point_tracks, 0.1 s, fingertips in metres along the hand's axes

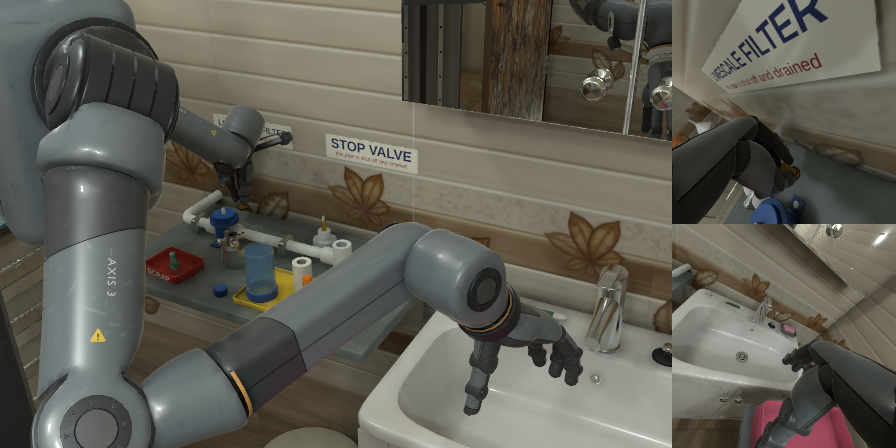R 200 180 913, 4 87 49, 82 -31 48, 96, tips 17 -13 122, 29 106 123, 6 107 125, -18 107 121. L -200 -60 1700, 4 87 49, 45 42 -79, 4, tips 16 -36 123, 24 -58 125, 6 -54 124, -13 -42 59. Base. Camera 819, -5 -88 -48
0: (517.7, 293.3, 0.855)
1: (472.9, 402.1, 0.885)
2: (546.3, 361.1, 0.941)
3 thumb: (0.017, -0.013, 0.122)
4 index: (0.029, 0.106, 0.123)
5 middle: (0.006, 0.107, 0.125)
6 ring: (-0.018, 0.107, 0.121)
10: (234.8, 142.7, 1.642)
11: (242.6, 197.1, 1.691)
12: (238.7, 192.7, 1.710)
13 thumb: (0.016, -0.036, 0.123)
14 index: (0.024, -0.058, 0.125)
15 middle: (0.006, -0.054, 0.124)
16 ring: (-0.013, -0.042, 0.059)
base: (0.000, 0.000, 0.000)

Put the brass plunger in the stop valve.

0: (518.2, 293.8, 0.855)
1: (473.3, 402.5, 0.885)
2: (546.7, 361.5, 0.941)
10: (242.5, 141.0, 1.621)
11: (249.8, 195.7, 1.671)
12: (246.4, 192.0, 1.687)
13 thumb: (0.018, -0.041, 0.122)
14 index: (0.024, -0.054, 0.124)
15 middle: (0.006, -0.053, 0.124)
